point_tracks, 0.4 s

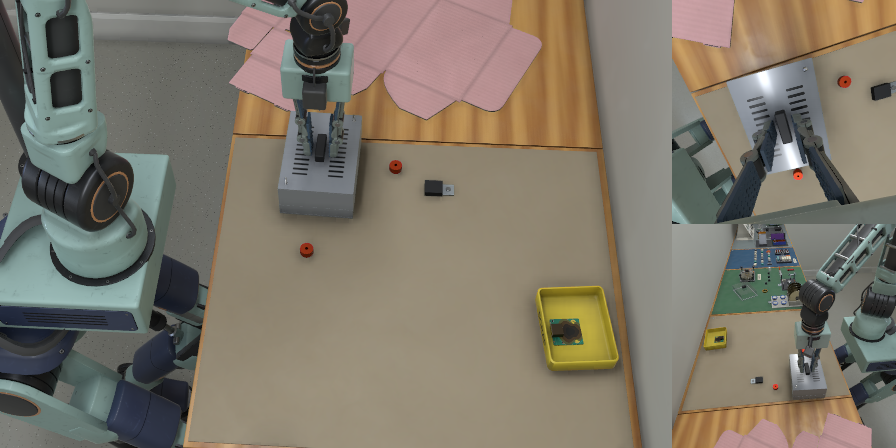R -23 -124 1404, 1 57 82, 100 7 -7, 25. Base. Camera 1176, -1 -57 -82
0: (317.6, 86.0, 1.305)
1: (304.9, 139.7, 1.405)
2: (334.8, 141.7, 1.402)
base: (0.000, 0.000, 0.000)

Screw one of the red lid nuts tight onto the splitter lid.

0: (316.6, 81.1, 1.295)
1: (303.9, 135.4, 1.396)
2: (334.3, 137.5, 1.393)
